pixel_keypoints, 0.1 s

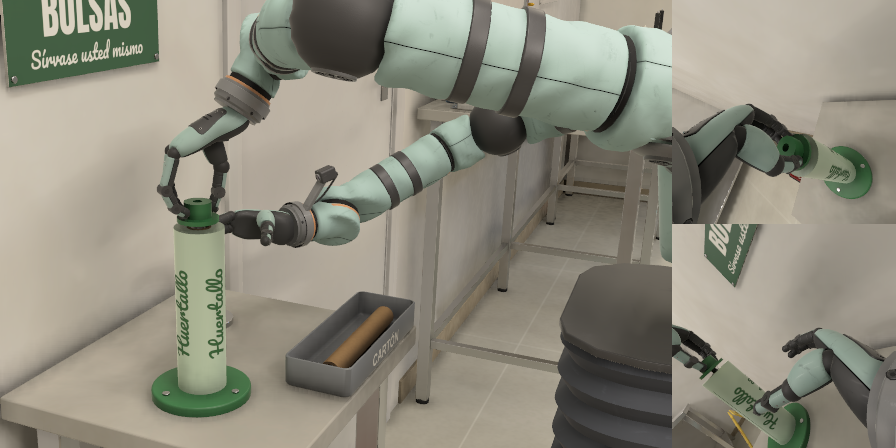R -134 17 1170, -20 27 -94, -98 -8 19, 76, tips 12 -5 105, 18 83 105, 4 84 105. L -159 -22 1021, -2 95 31, 86 -15 49, 24, tips 13 -20 104, 17 -57 105, 3 -57 104. Base. Camera 519, 2 -96 -29

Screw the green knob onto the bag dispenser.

R423482500433522499360514500t500499500i500500500m500500500 L356316502372471492347472511t501483495i500511497m500505498 B500500500
